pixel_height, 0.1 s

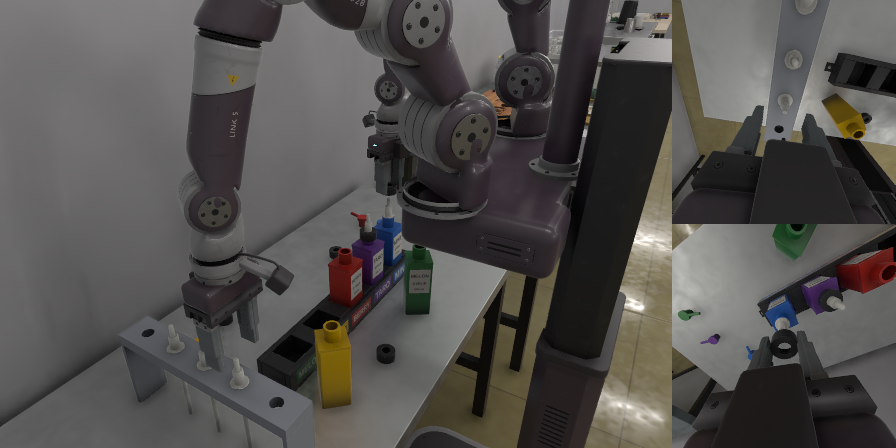R 108 442 1029, -1 100 0, -77 -1 -64, 37. L -157 459 521, 0 100 0, 55 0 83, 56. Base. Camera 688, -1 46 89, 100 3 0

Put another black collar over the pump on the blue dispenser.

R388185245500500500464 L233344228 B500500500
